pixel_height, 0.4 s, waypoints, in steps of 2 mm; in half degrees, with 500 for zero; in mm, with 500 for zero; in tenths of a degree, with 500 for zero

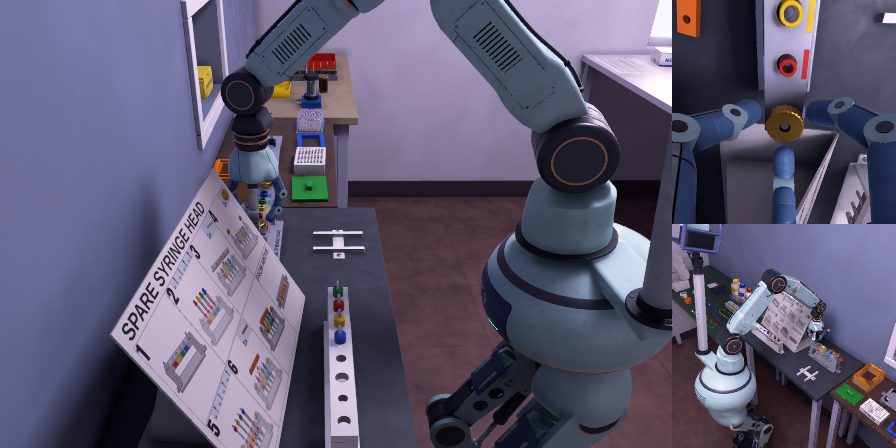R -146 527 943, 0 100 -1, 90 0 -44, 40, tips 0 -28 147, 24 14 146, -24 14 146. Base. Camera 1452, 1 49 87, 100 -1 0

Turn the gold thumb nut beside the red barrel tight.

R256218462500496500491t500505500i496498500m506497500 B500500500
